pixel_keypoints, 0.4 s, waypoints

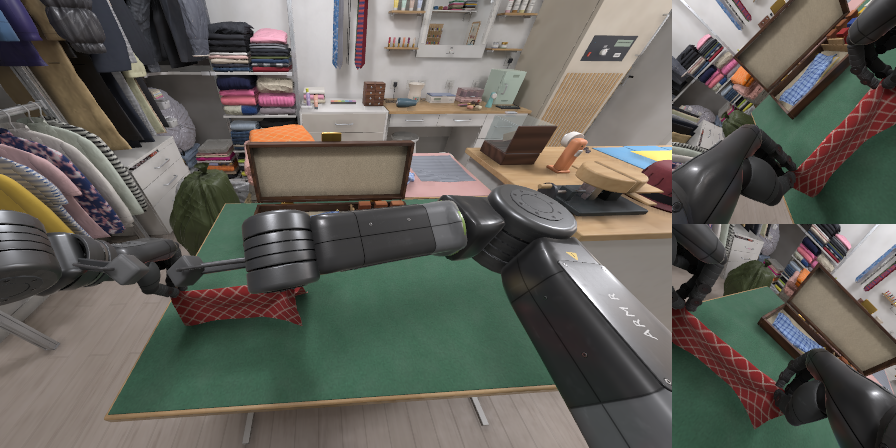R -94 113 423, -1 77 64, -22 -63 75, 0, tips 19 44 120, 22 58 124, 5 42 123, -10 43 56, -22 42 51. L -294 114 414, -1 76 65, -10 64 -76, 0, tips 17 -36 123, 24 -47 125, 4 -42 123, -10 -43 56, -22 -42 50. Base. Head -3 30. Camera 1269, 1 -77 -64

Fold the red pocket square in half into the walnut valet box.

R442473459454559467453547468t498505498i500498499m500495497r500500500l500500500 L298476447333565456340551458t500487495i497507497m502504498r500500500l500500500 B500499500
